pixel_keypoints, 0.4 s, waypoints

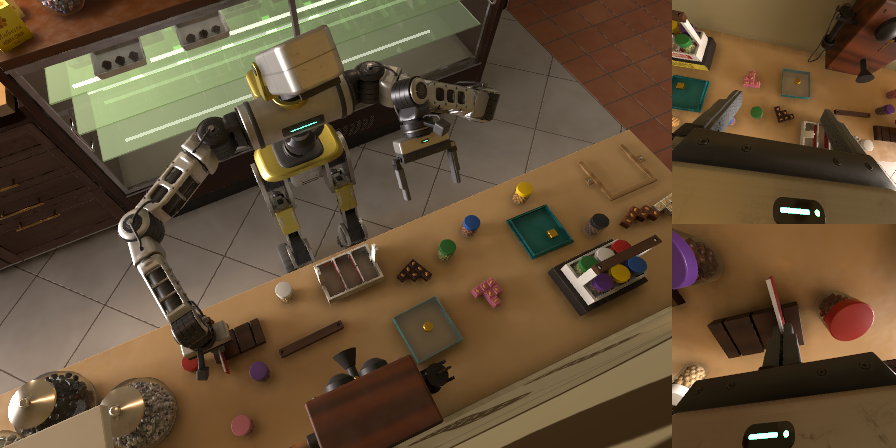R -307 326 1111, 6 46 89, -91 38 -14, 2. L 215 -85 951, 29 91 30, -94 33 -10, 110. Base. Camera 1165, -7 -46 -89

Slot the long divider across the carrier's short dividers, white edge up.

R406609470421628473417634472 L582365500
